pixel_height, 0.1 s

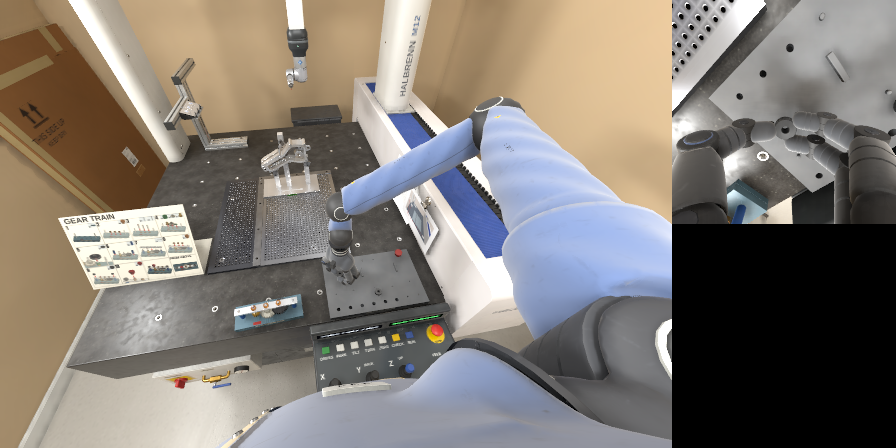R 11 842 462, -1 100 0, 82 1 -57, 13, tips 0 -20 158, 15 19 160, -15 12 159. Base. Camera 873, 0 75 66, 100 0 0

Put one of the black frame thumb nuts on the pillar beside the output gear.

R334273063500496499487t500505498i500494497m500497498 B500500500
